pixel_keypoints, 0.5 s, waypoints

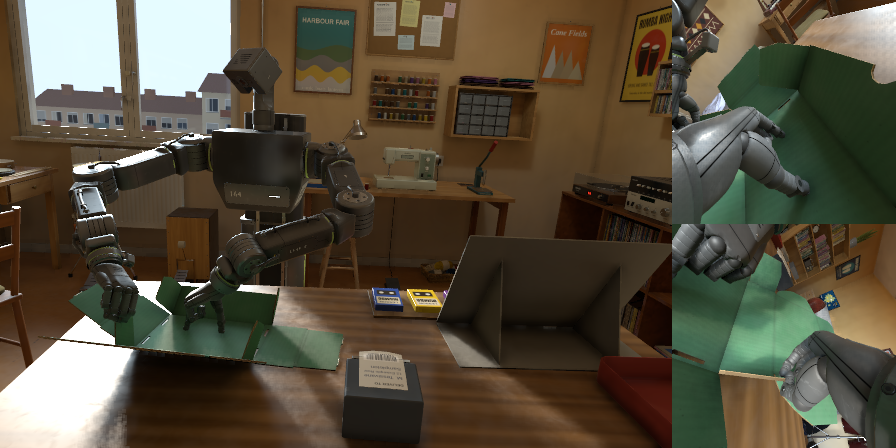R -412 190 858, -9 98 -19, 86 -2 -51, 0, tips 9 39 87, 17 40 89, 6 37 57, -8 35 51, -18 34 46. L -290 223 994, -6 97 25, 100 8 -5, 46, tips 12 1 105, 12 -76 107, 5 -38 53, -9 -36 47, -18 -35 43. Base. Camera 494, 6 -97 -25

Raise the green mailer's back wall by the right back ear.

R306544547294634545301634546t508514492i505487490m500500497r500502497l500500497 L367582503379660503356656503t501492501i501504500m500500500r500500500l500501500 B500500500
